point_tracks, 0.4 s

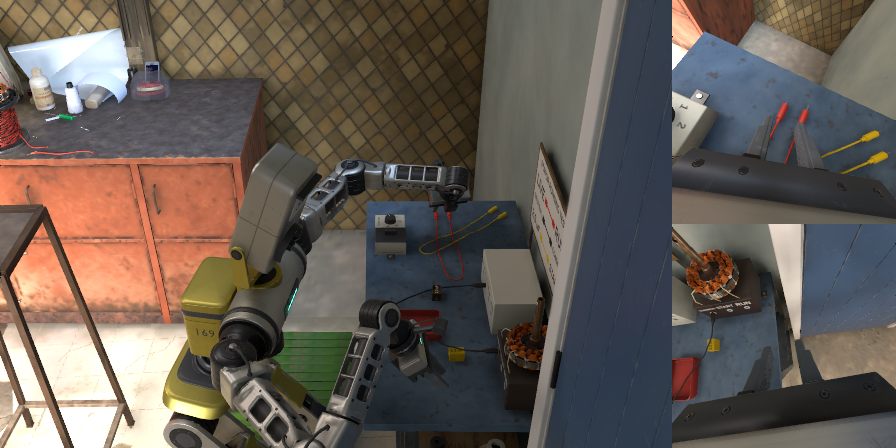R 206 304 1505, 60 64 48, 4 58 -82, 31. L 309 -50 2228, -8 33 94, 98 -13 12, 31. Base. Camera 2090, -4 -82 -57
0: (405.3, 342.2, 1.448)
1: (437.1, 366.8, 1.526)
2: (441.1, 385.9, 1.485)
10: (449.1, 190.9, 2.115)
11: (448.6, 204.7, 2.231)
12: (431.8, 206.9, 2.225)
base: (0.000, 0.000, 0.000)

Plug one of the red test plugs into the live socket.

0: (405.3, 342.2, 1.448)
1: (437.1, 366.9, 1.526)
2: (441.1, 385.9, 1.485)
10: (448.9, 192.0, 2.121)
11: (448.3, 205.7, 2.237)
12: (431.5, 207.9, 2.230)
